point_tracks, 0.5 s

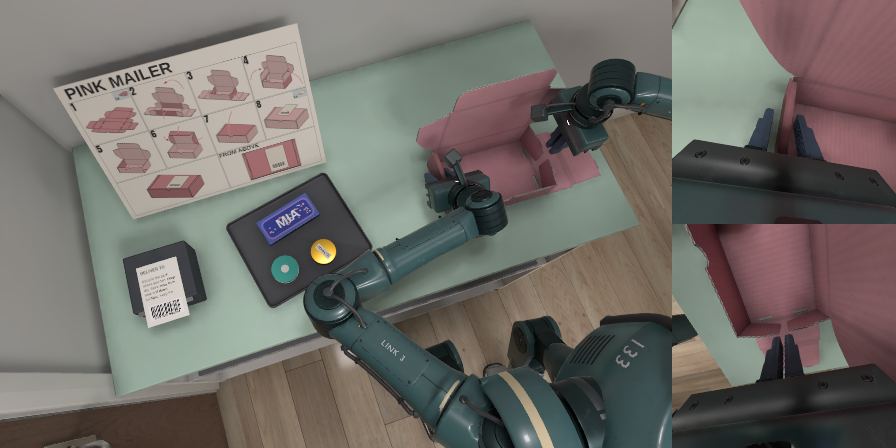R 432 -155 953, 1 31 95, -29 -91 29, 5. L 212 -98 1002, -20 -38 90, 96 -25 10, 30. Base. Camera 958, 0 -30 -95
0: (583.0, 112.7, 0.839)
1: (556.4, 149.9, 0.950)
2: (551.0, 139.1, 0.957)
10: (462.4, 194.5, 0.894)
11: (448.3, 172.6, 1.004)
12: (425.8, 178.5, 0.999)
base: (0.000, 0.000, 0.000)

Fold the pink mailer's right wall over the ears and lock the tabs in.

0: (583.4, 114.7, 0.837)
1: (557.2, 150.2, 0.949)
2: (552.8, 141.4, 0.955)
10: (462.8, 195.4, 0.893)
11: (442.4, 174.2, 1.001)
12: (433.3, 176.6, 1.000)
